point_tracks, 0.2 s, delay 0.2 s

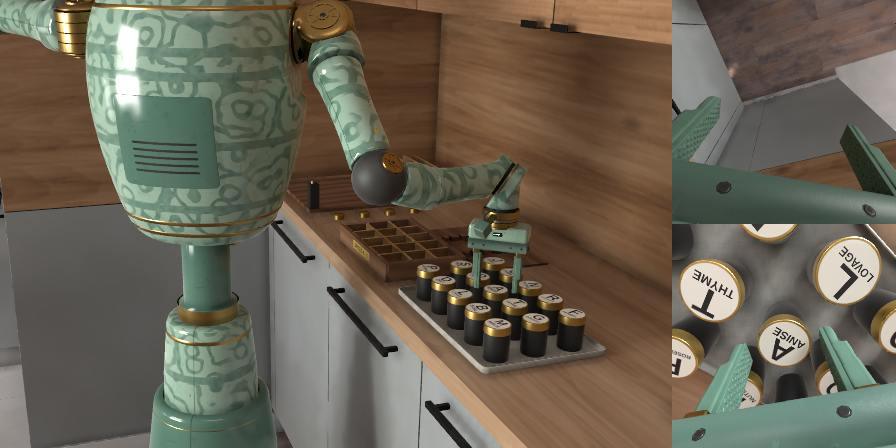R 310 115 1619, -1 96 29, -94 -11 33, 62. L -533 -332 2078, -1 95 30, -98 -7 19, 110. Base. Camera 674, 1 -95 -30
0: (499.2, 223.2, 1.584)
1: (516.8, 285.2, 1.605)
2: (474.1, 279.7, 1.632)
10: (117.2, 40.0, 2.042)
11: (96.4, 88.2, 2.090)
12: (145.0, 90.3, 2.065)
base: (0.000, 0.000, 0.000)

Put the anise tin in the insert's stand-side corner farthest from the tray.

0: (498.1, 234.1, 1.589)
1: (515.7, 295.7, 1.611)
2: (473.3, 290.1, 1.638)
10: (117.1, 40.0, 2.042)
11: (96.3, 88.2, 2.091)
12: (144.9, 90.2, 2.066)
base: (0.000, 0.000, -0.001)
